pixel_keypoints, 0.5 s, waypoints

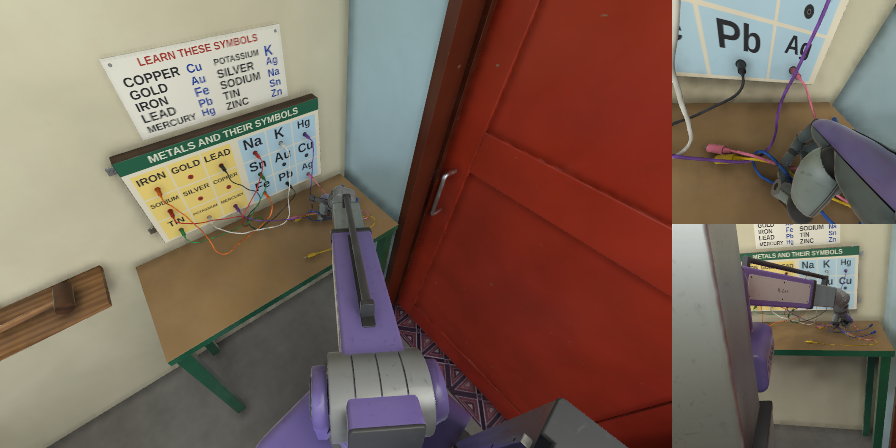R -65 -32 1150, -38 66 65, 3 -69 72, 0, tips 18 39 104, 20 52 103, 7 32 71, -8 29 66, -17 31 57. Base. Camera 855, 0 -67 -74

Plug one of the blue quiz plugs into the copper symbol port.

R495451498t501511494i503490493m500500499r500500498l500501500
